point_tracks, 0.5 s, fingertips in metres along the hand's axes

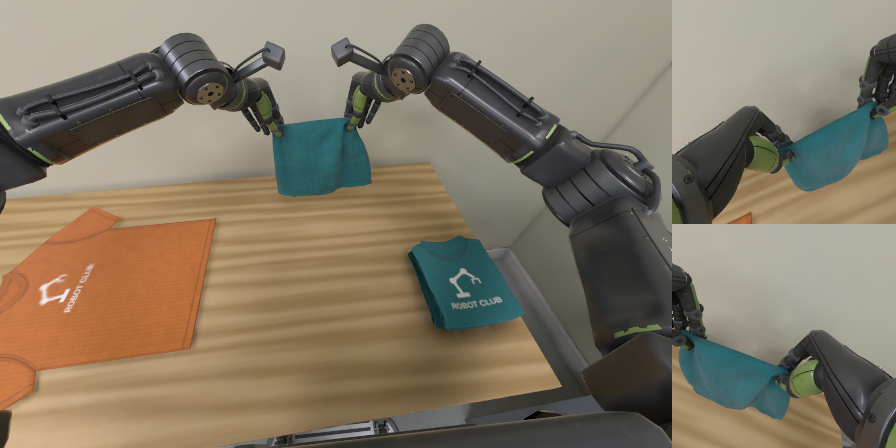R 28 -221 571, -31 49 81, -9 -87 49, 2, tips 13 36 125, 18 54 126, 4 54 126, -13 47 122, -27 49 110. L -123 -205 560, 29 46 84, 9 86 -50, 3, tips 15 -35 125, 21 -52 126, 4 -52 126, -13 -47 121, -28 -49 109. Base. Head -5 50. Camera 592, 0 -64 -77
0: (371.8, 66.4, 0.474)
1: (348.7, 124.1, 0.566)
2: (347.5, 117.0, 0.577)
3 thumb: (0.013, 0.036, 0.125)
4 index: (0.018, 0.054, 0.126)
5 middle: (0.004, 0.054, 0.126)
6 ring: (-0.013, 0.047, 0.122)
7 little: (-0.027, 0.049, 0.110)
10: (244.0, 73.3, 0.459)
11: (277.0, 129.7, 0.555)
12: (277.2, 122.5, 0.566)
13 thumb: (0.015, -0.035, 0.125)
14 index: (0.021, -0.052, 0.126)
15 middle: (0.004, -0.052, 0.126)
16 ring: (-0.013, -0.047, 0.121)
17 little: (-0.028, -0.049, 0.109)
base: (0.000, 0.000, 0.000)
head: (-0.088, 0.872)

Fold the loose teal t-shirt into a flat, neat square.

0: (368.5, 61.6, 0.495)
1: (346.7, 117.3, 0.588)
2: (345.7, 111.3, 0.598)
3 thumb: (0.017, 0.059, 0.116)
4 index: (0.019, 0.038, 0.120)
5 middle: (0.005, 0.048, 0.123)
7 little: (-0.027, 0.050, 0.109)
10: (245.9, 68.3, 0.481)
11: (277.4, 122.7, 0.577)
12: (277.5, 116.6, 0.587)
13 thumb: (0.017, -0.061, 0.116)
14 index: (0.020, -0.037, 0.120)
15 middle: (0.005, -0.045, 0.122)
16 ring: (-0.013, -0.046, 0.121)
17 little: (-0.027, -0.049, 0.109)
head: (-0.090, 0.872)
